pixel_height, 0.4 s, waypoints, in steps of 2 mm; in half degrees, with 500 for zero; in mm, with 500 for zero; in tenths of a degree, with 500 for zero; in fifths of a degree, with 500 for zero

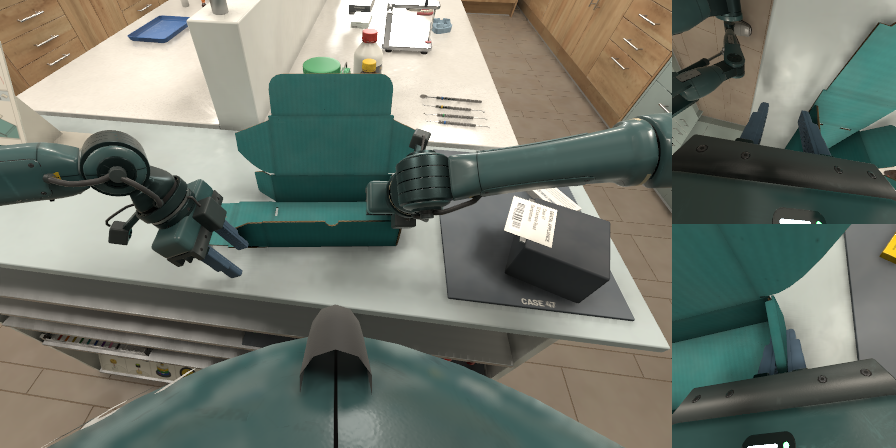R 103 425 397, -1 82 57, 100 1 1, 9. L -159 413 280, 42 91 0, -1 0 100, 43. Base. Head 0 50. Camera 1349, 0 77 64, 100 0 0

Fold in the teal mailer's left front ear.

R390207462502500500498 L251234468499501500500 B500499500
